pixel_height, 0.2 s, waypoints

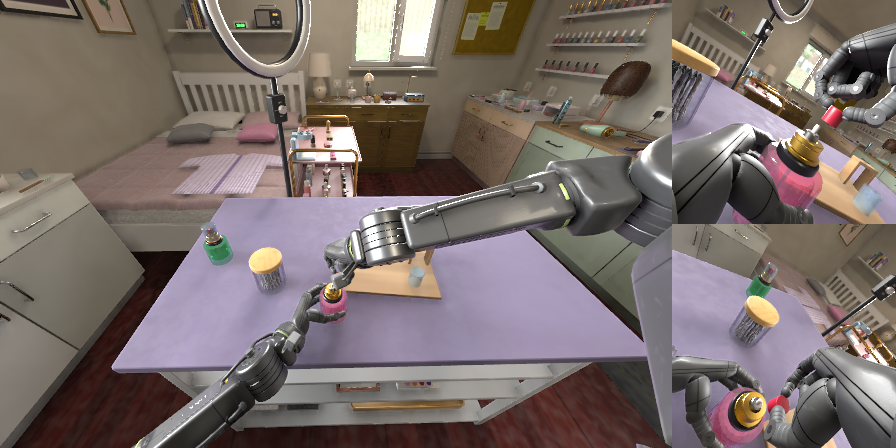R 5 388 307, 0 100 1, -58 -1 81, 6, tips 16 25 91, 15 50 92, 5 38 52, -9 36 46, -18 35 42. L 1 470 301, 91 23 35, 33 10 -94, 56, tips 13 -5 104, 17 -73 105, 3 -73 105, -11 -74 102, -24 -72 92. Base. Camera 519, 0 62 78, 100 0 0

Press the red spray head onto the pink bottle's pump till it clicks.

R337275131500500500494t500511494i502489494m500500500r500500499l500501500 L335299050500500500485t503465493i501518499m500509499r500505500l500501500 B500500500
